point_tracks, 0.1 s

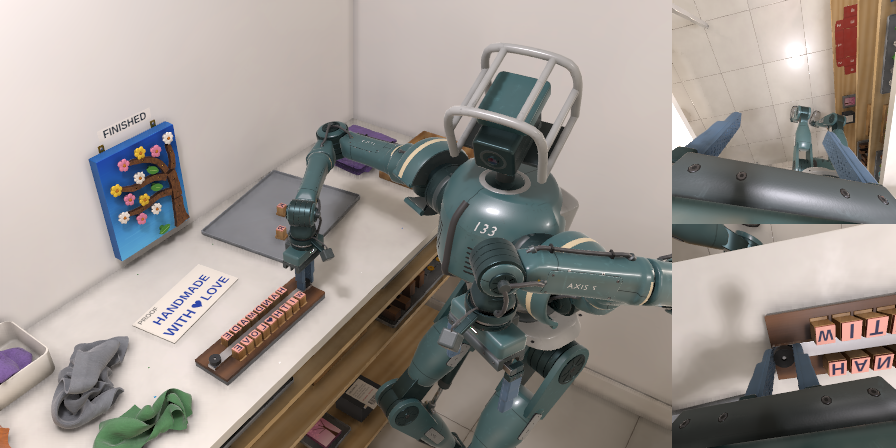R -77 144 1651, 1 81 59, -54 50 -68, 25. L 213 225 983, 1 81 59, -48 -51 71, 110. Base. Camera 1927, -1 -81 -59
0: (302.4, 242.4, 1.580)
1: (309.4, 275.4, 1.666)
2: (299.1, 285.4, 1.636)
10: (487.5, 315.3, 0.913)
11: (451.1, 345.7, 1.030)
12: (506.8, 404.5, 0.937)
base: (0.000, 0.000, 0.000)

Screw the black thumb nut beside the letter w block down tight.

0: (302.4, 242.2, 1.581)
1: (310.5, 277.8, 1.658)
2: (298.2, 282.2, 1.645)
10: (487.5, 314.9, 0.913)
11: (451.2, 345.4, 1.030)
12: (506.8, 404.1, 0.937)
